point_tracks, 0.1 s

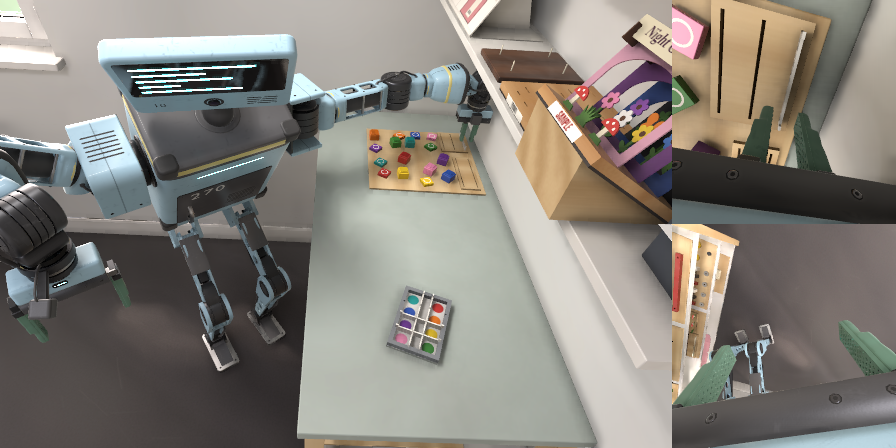R -398 144 662, -5 72 70, -83 36 -43, 110. L 472 -312 1509, -5 72 69, 100 5 2, 24. Base. Camera 856, 5 -72 -70
0: (52.1, 265.3, 0.578)
1: (126.7, 296.3, 0.690)
2: (37.3, 333.5, 0.634)
10: (475.0, 106.3, 1.426)
11: (471.7, 137.0, 1.509)
12: (459.6, 136.3, 1.508)
base: (0.000, 0.000, 0.000)

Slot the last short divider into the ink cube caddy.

0: (52.1, 265.2, 0.578)
1: (126.6, 296.3, 0.690)
2: (37.3, 333.5, 0.634)
10: (474.8, 107.2, 1.428)
11: (471.4, 137.7, 1.512)
12: (459.3, 137.0, 1.511)
